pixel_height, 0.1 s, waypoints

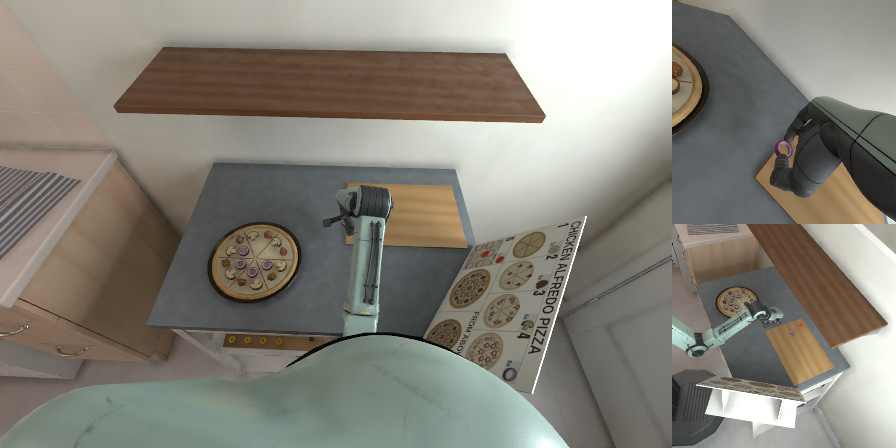R 33 712 528, 1 100 0, -22 0 98, 13, tips 22 34 129, 23 77 130, 8 53 80, -13 50 71. Base. Head 26 54. Camera 772, 0 81 59, 100 0 0

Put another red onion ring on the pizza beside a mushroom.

R322228059499481501497t500501499i500498499m500500500r500499501 B501500500 E499500
